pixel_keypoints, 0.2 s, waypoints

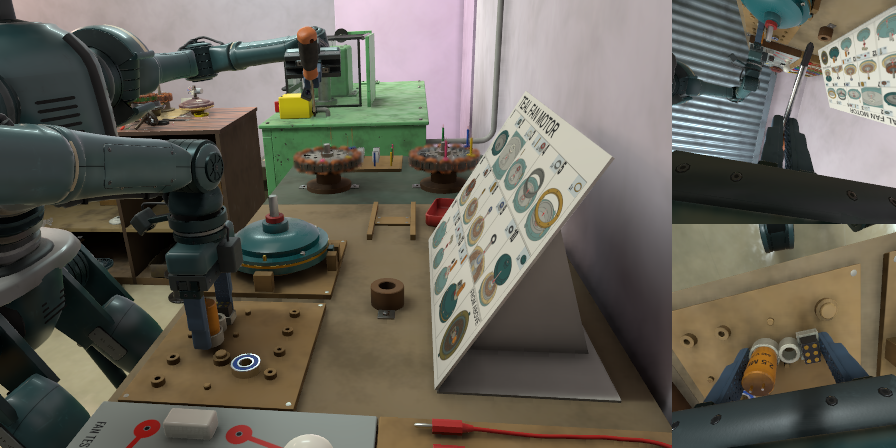R -159 126 705, 5 93 36, 14 -36 92, 77. L -46 -270 1017, 1 59 -80, 100 -4 -2, 5. Base. Camera 386, -5 -93 -36

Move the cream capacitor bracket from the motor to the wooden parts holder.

R365521502365676506390620500 L477253500480285500470286500 B500500500
